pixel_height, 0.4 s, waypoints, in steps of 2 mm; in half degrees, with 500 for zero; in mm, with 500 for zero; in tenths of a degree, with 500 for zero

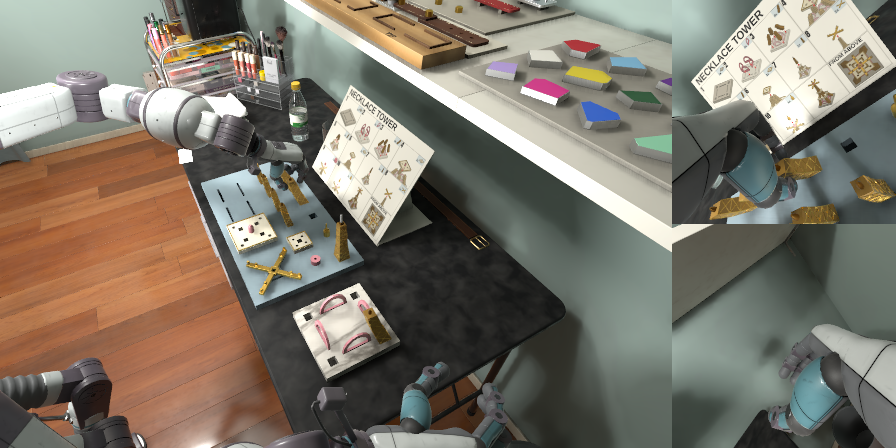R 166 544 235, 51 31 81, 85 0 -53, 45, tips 21 26 153, 30 91 154, 6 91 154. L -144 721 927, 3 98 18, -86 12 -50, 16, tips 21 -33 153, 23 -83 155, 9 -54 93. Base. Camera 1540, -1 70 72, 100 2 0

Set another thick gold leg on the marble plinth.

R462385498500500500499t500500500i500500500m500500500 L291182407500500500501t500501500i500501500m500500500 B500500500
